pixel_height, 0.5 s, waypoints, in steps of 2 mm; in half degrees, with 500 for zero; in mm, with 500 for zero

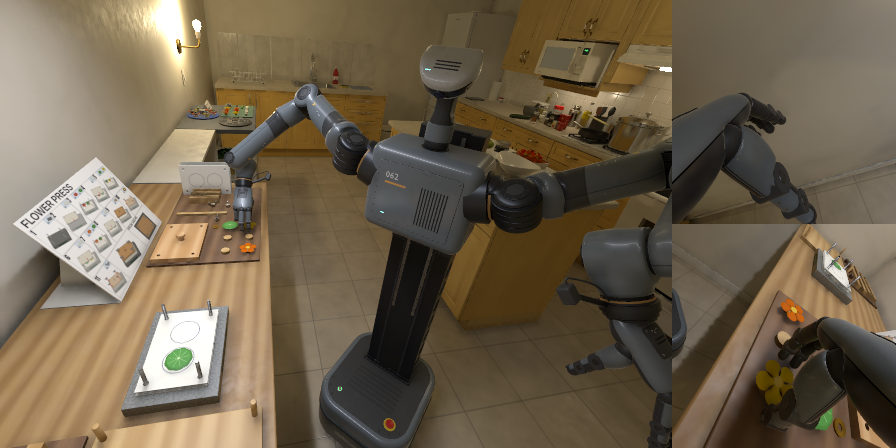R -289 656 1024, -1 100 -1, 7 0 -100, 61, tips 17 8 124, 27 85 125, 6 85 125, -13 40 67. L 444 432 251, 0 100 1, -42 -1 91, 96, tips 17 13 122, 29 -106 123, 6 -107 125, -18 -107 121. Camera 1548, 4 53 85, 100 -8 0

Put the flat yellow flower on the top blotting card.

R247222446500500500473t500510500i499493500m500493500r500500497 L614402558
